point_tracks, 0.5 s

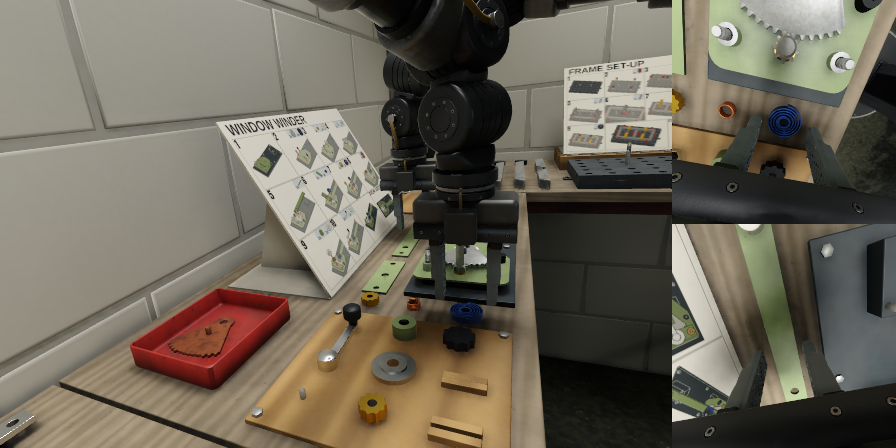R 154 -1 756, 11 95 29, 91 2 -42, 40. L 159 82 464, 11 95 29, 90 3 -43, 49. Base. Camera 1126, -11 -95 -29
0: (408.7, 162.9, 0.721)
1: (397.4, 222.2, 0.768)
2: (427.0, 222.8, 0.743)
10: (463.6, 195.0, 0.429)
11: (494.8, 292.8, 0.449)
12: (436.1, 286.9, 0.478)
base: (0.000, 0.000, 0.000)

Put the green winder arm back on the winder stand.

0: (409.8, 170.8, 0.725)
1: (398.0, 229.3, 0.772)
2: (427.5, 230.5, 0.747)
10: (463.7, 194.7, 0.429)
11: (494.9, 292.6, 0.449)
12: (436.2, 286.7, 0.478)
